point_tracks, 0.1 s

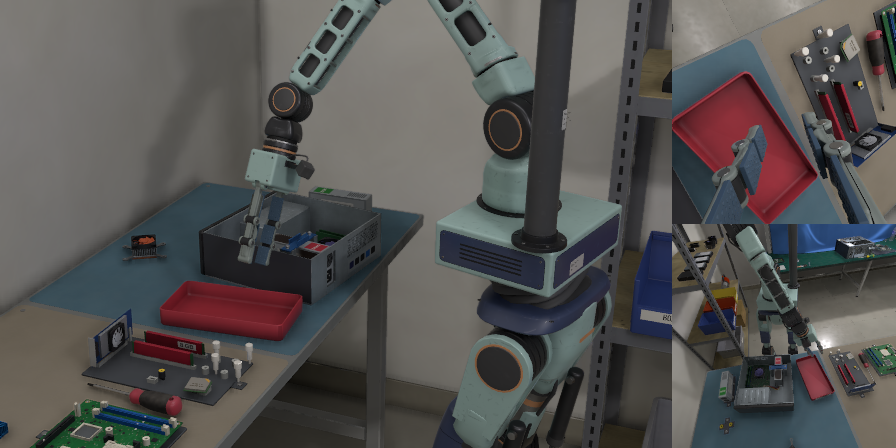R -147 51 1923, -23 97 1, -49 -11 -86, 42. Base. Camera 945, 0 -92 -38
0: (269.7, 187.1, 1.921)
1: (264.1, 252.3, 1.950)
2: (245.0, 249.5, 1.896)
base: (0.000, 0.000, 0.000)

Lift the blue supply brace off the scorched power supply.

0: (284.1, 178.9, 1.978)
1: (279.8, 244.1, 1.991)
2: (253.9, 236.4, 1.951)
